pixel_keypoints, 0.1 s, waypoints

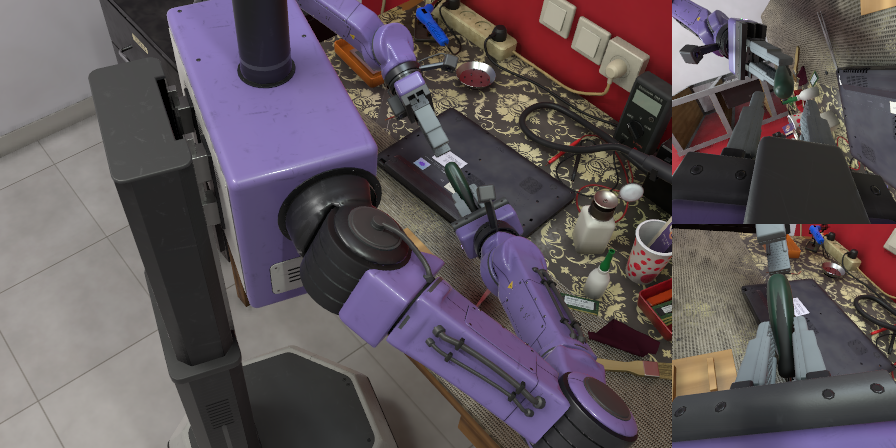R 222 -43 1248, -17 -52 84, 89 -45 -10, 22. L 180 -139 1285, 42 87 -27, 21 19 96, 40. Base. Camera 1096, -1 -63 -78

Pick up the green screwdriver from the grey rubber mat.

R653517500624465499635457501 L588346484619439484618426484 B500500499
